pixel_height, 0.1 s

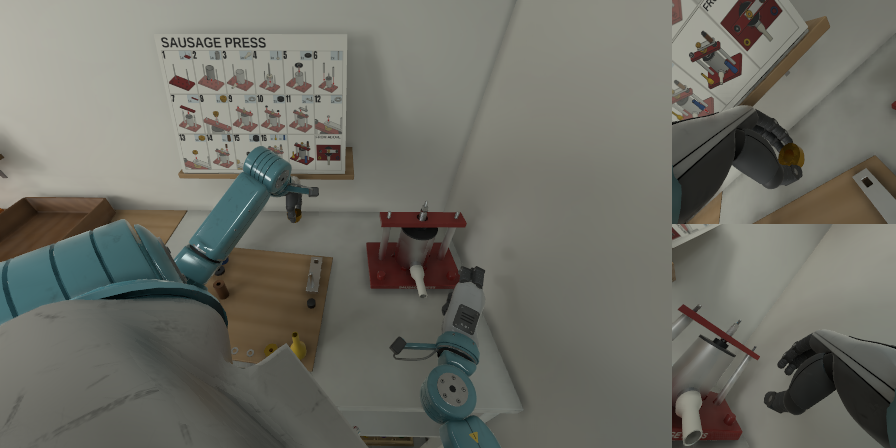R 253 469 325, 34 54 77, 37 -83 42, 40, tips 15 19 124, 21 74 125, 4 74 125. L -111 460 552, 0 100 2, -2 2 -100, 31, tips 15 -23 124, 24 -69 125, 6 -69 125. Base. Head 47 42. Camera 627, 0 67 74, 100 0 0

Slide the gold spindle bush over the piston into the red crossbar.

R458285157500500500501t500500500m500500500 L313207182500499499485t502477493i498512497m500512496 B500500500
